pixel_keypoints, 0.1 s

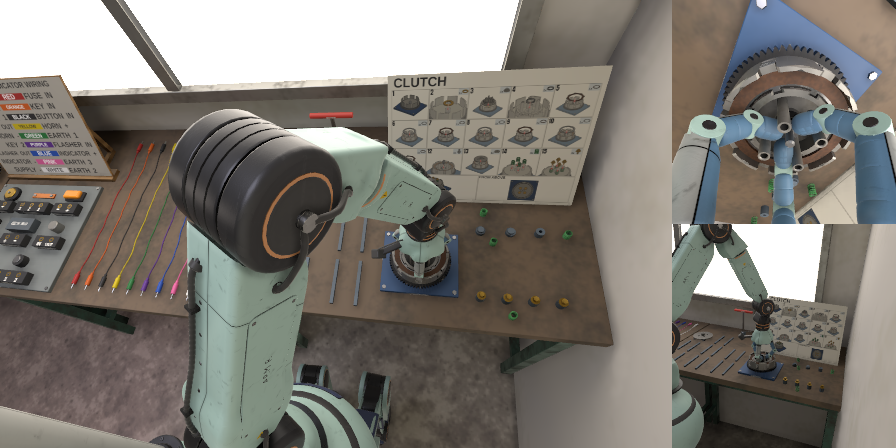R 184 70 793, 19 42 89, 16 -91 39, 12, tips 0 -9 132, 15 8 133, -14 7 133. Base. Camera 810, -18 -47 -87

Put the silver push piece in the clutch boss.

R584515506582554508583540502t500502498i493498496m506497496 B500500500
